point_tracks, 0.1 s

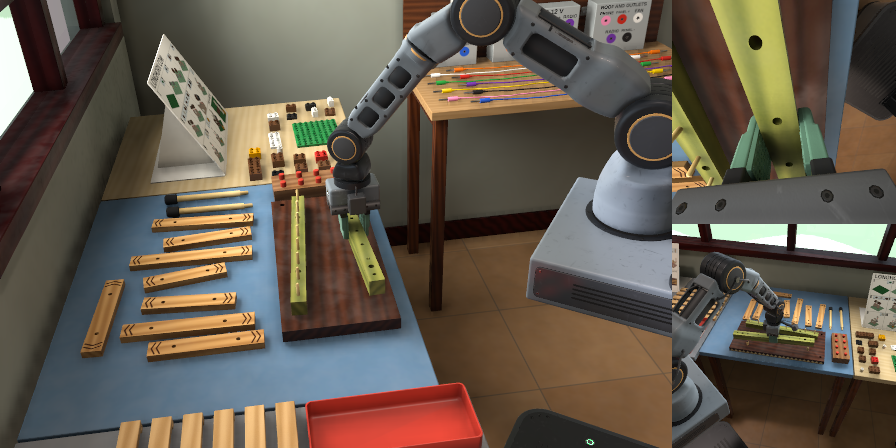R 36 8 1371, 5 86 51, 98 -14 13, 28. Base. Camera 805, -5 -86 -52
0: (350.9, 172.7, 1.310)
1: (341.4, 228.9, 1.368)
2: (365.1, 225.6, 1.375)
base: (0.000, 0.000, 0.000)

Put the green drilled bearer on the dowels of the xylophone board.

0: (351.1, 173.9, 1.332)
1: (348.4, 228.1, 1.392)
2: (358.2, 226.7, 1.395)
